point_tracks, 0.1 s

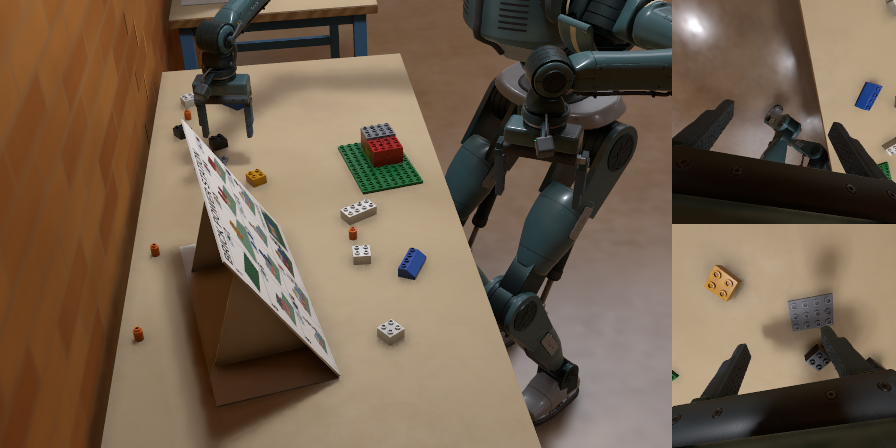R -227 -195 1853, 5 82 57, -100 -1 9, 82. L 318 -49 1396, 5 82 57, -91 -20 36, 110. Base. Camera 977, -4 -82 -58
0: (219.7, 77.5, 1.785)
1: (250.9, 129.7, 1.848)
2: (202.7, 129.9, 1.858)
10: (543.3, 124.9, 1.327)
11: (496.5, 184.6, 1.419)
12: (578.4, 199.9, 1.372)
base: (0.000, 0.000, 0.000)

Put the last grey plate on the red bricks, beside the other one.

0: (203.8, 86.0, 1.792)
1: (234.7, 138.4, 1.855)
2: (187.2, 137.3, 1.867)
10: (543.3, 125.1, 1.327)
11: (496.5, 184.6, 1.420)
12: (578.4, 200.0, 1.372)
